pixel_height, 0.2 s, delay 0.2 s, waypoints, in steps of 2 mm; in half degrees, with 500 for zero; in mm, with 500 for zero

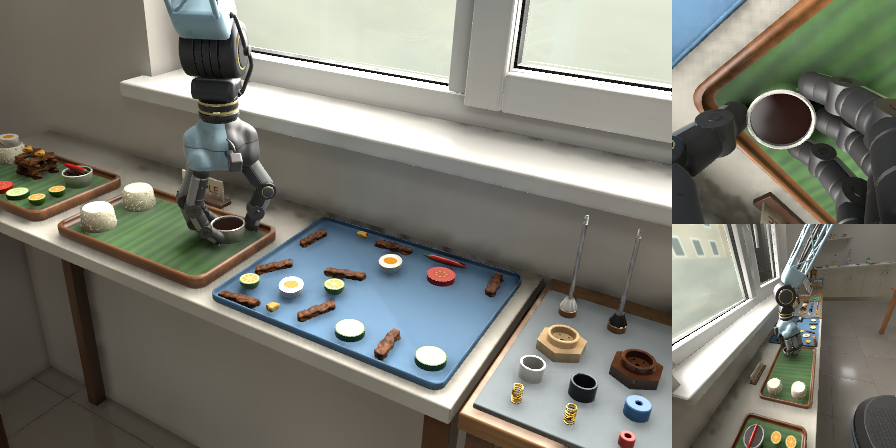R -170 495 975, 0 100 0, -95 0 -32, 52, tips 0 -41 176, 30 19 178, 0 35 178, -30 15 179. Camera 1336, 1 45 89, 100 -2 0

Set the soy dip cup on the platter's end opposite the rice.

R225215426500500500516t500490500i500515500m500509500r500513499
